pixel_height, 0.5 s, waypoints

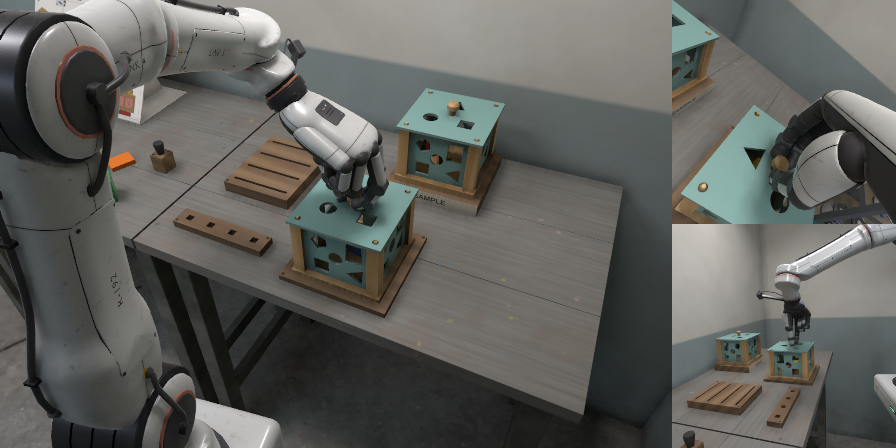R 7 554 693, 5 100 1, 92 -4 -40, 12, tips 21 52 175, 34 87 178, 8 83 177, -15 61 80, -31 59 72. Base. Camera 711, -2 67 75, 100 3 0

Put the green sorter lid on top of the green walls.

R350194155500500500506t500497500i500503500m500503500r500500500l501500500 B500500500
